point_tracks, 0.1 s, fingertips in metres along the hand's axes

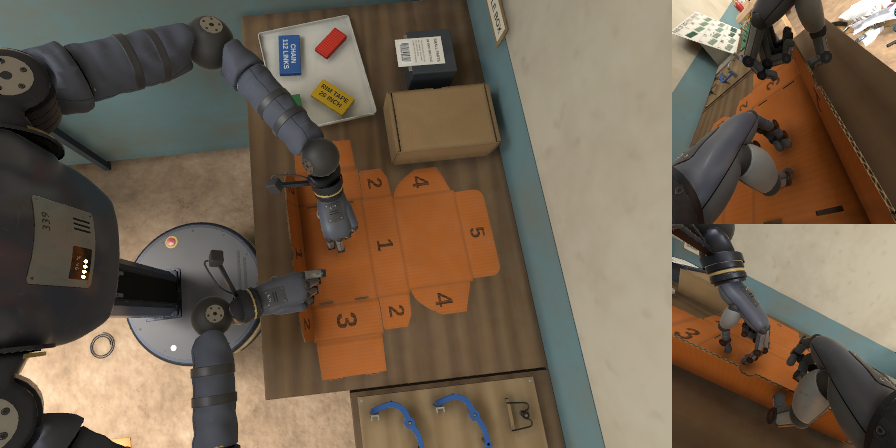R -61 109 840, 38 -11 92, 89 -22 -39, 26, tips 18 18 106, 16 76 108, 6 44 74, -10 40 66, -21 39 60. L -10 20 905, 2 23 97, -29 -93 23, 27, tips 8 -25 123, 23 -66 124, 7 -69 125, -10 -41 64, -21 -40 58. Base. Camera 902, 0 -23 -97
0: (278.6, 288.0, 0.730)
1: (297.7, 275.3, 0.849)
2: (316.3, 271.7, 0.831)
3 thumb: (0.018, 0.018, 0.106)
4 index: (0.016, 0.076, 0.108)
5 middle: (0.006, 0.044, 0.074)
6 ring: (-0.010, 0.040, 0.066)
7 little: (-0.021, 0.039, 0.060)
10: (328.9, 219.2, 0.788)
11: (327.8, 222.2, 0.911)
12: (333.5, 241.2, 0.900)
13 thumb: (0.008, -0.025, 0.123)
14 index: (0.023, -0.066, 0.124)
15 middle: (0.007, -0.069, 0.125)
16 ring: (-0.010, -0.041, 0.064)
17 little: (-0.021, -0.040, 0.058)
base: (0.000, 0.000, 0.000)

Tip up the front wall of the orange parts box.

0: (290.8, 289.1, 0.711)
1: (302.1, 275.5, 0.833)
2: (321.4, 270.7, 0.820)
3 thumb: (0.016, 0.020, 0.105)
7 little: (-0.021, 0.039, 0.059)
10: (327.7, 220.9, 0.808)
11: (325.6, 223.3, 0.930)
12: (331.3, 242.2, 0.920)
13 thumb: (0.015, -0.026, 0.124)
14 index: (0.023, -0.069, 0.125)
16 ring: (-0.010, -0.041, 0.063)
17 little: (-0.021, -0.040, 0.057)
